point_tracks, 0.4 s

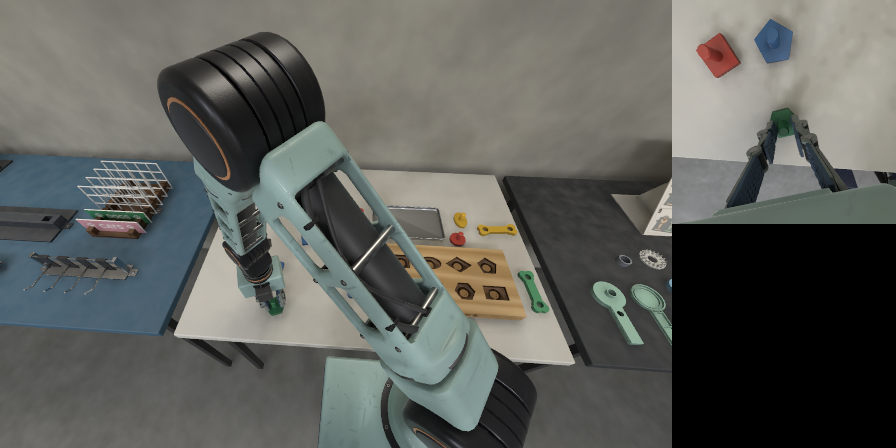R -171 214 742, 0 61 79, 96 -22 17, 27. Base. Camera 751, 0 -61 -79
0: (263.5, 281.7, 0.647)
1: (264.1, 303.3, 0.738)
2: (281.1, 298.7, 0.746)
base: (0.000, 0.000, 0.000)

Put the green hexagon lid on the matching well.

0: (263.5, 281.7, 0.647)
1: (266.8, 302.6, 0.739)
2: (278.6, 299.4, 0.744)
